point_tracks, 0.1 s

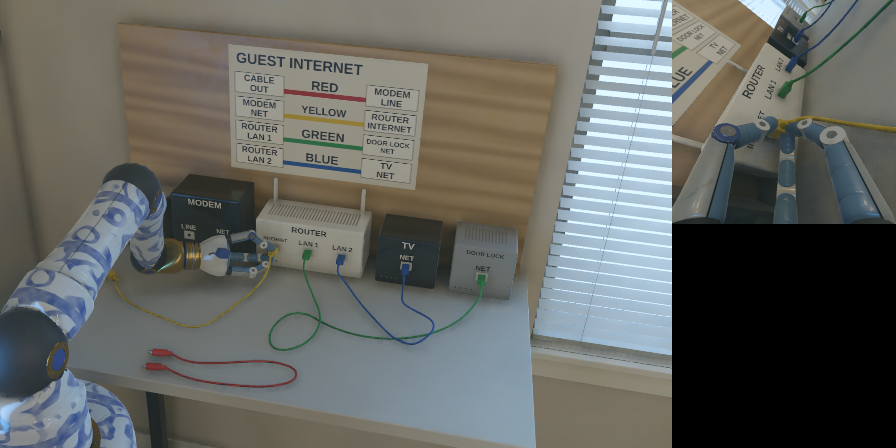R -148 68 1567, 94 1 33, -14 91 39, 7, tips 0 -17 146, 8 6 145, -5 8 144. Base. Camera 848, 4 -88 -47
0: (211.4, 254.8, 1.527)
1: (267.4, 248.6, 1.562)
2: (266.1, 259.9, 1.572)
3: (0.000, -0.017, 0.146)
4: (0.008, 0.006, 0.145)
5: (-0.005, 0.008, 0.144)
base: (0.000, 0.000, 0.000)

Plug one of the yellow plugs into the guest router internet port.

0: (211.5, 253.6, 1.533)
1: (267.4, 245.8, 1.567)
2: (265.7, 260.3, 1.581)
3: (0.000, 0.010, 0.130)
4: (-0.019, -0.011, 0.121)
5: (0.019, -0.011, 0.121)
